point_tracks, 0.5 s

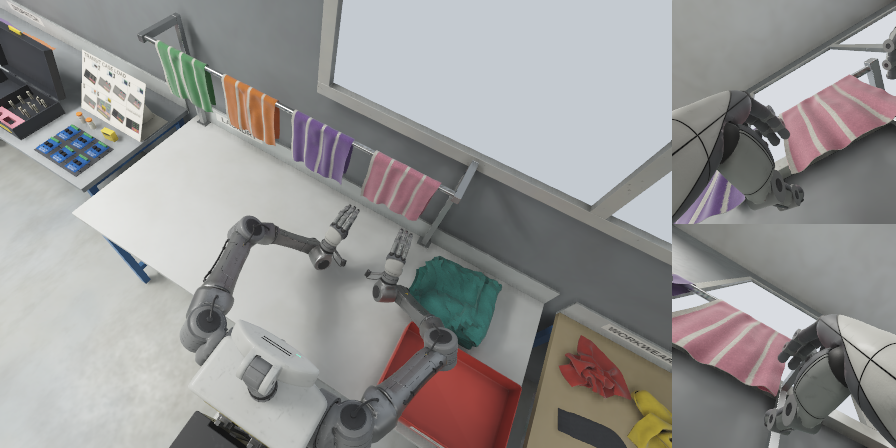R 246 46 1355, 39 -89 24, -5 -29 -96, 62, tips 12 12 134, 25 90 136, 7 89 135, -12 90 132. L 73 -36 1399, 63 -75 19, 6 29 95, 61, tips 12 -12 134, 25 -90 136, 6 -90 136, -12 -90 131. Base. Camera 1461, 11 -53 -84
0: (389.3, 264.9, 1.326)
1: (399.5, 238.1, 1.394)
2: (402.2, 232.6, 1.316)
3: (0.012, 0.012, 0.134)
4: (0.025, 0.090, 0.136)
5: (0.007, 0.089, 0.135)
6: (-0.012, 0.090, 0.132)
10: (334.2, 237.4, 1.376)
11: (353.9, 217.0, 1.438)
12: (353.8, 210.3, 1.360)
13: (0.012, -0.012, 0.134)
14: (0.025, -0.090, 0.136)
15: (0.006, -0.090, 0.136)
16: (-0.012, -0.090, 0.131)
base: (0.000, 0.000, 0.000)

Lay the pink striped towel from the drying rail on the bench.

0: (393.0, 258.5, 1.350)
1: (404.3, 230.1, 1.400)
2: (405.4, 227.2, 1.320)
3: (0.013, 0.012, 0.134)
4: (0.025, 0.091, 0.136)
10: (338.8, 231.6, 1.400)
11: (358.8, 209.0, 1.442)
12: (357.1, 205.1, 1.363)
14: (0.025, -0.089, 0.136)
